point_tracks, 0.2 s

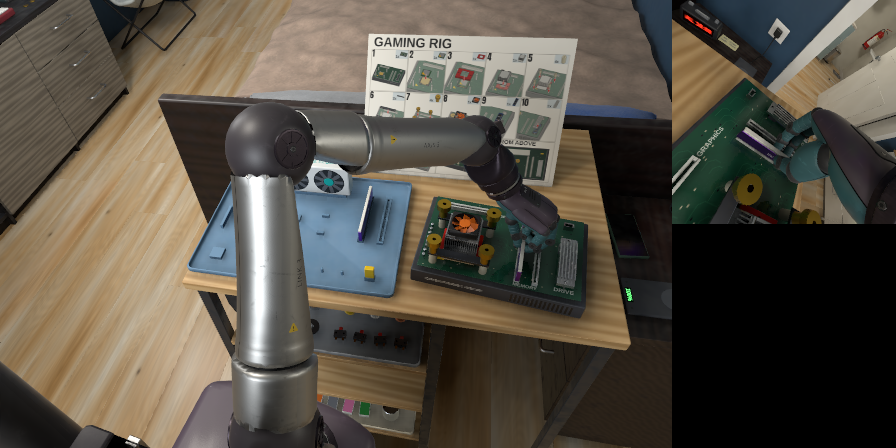R 333 32 876, 5 72 70, 95 19 -26, 2, tips 15 38 124, 24 55 125, 5 55 125, -10 43 56, -22 42 51. Base. Camera 774, -8 -68 -73
0: (538.9, 189.6, 0.792)
1: (516.6, 240.1, 0.879)
2: (529.3, 242.4, 0.873)
3: (0.015, 0.038, 0.124)
4: (0.024, 0.055, 0.125)
5: (0.005, 0.055, 0.125)
6: (-0.010, 0.043, 0.056)
7: (-0.022, 0.042, 0.051)
base: (0.000, 0.000, 0.000)

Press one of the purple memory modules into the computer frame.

0: (539.1, 188.2, 0.791)
1: (517.2, 238.8, 0.877)
2: (529.0, 241.0, 0.872)
3: (0.016, 0.053, 0.118)
4: (0.022, 0.049, 0.122)
5: (0.006, 0.046, 0.121)
7: (-0.021, 0.041, 0.051)
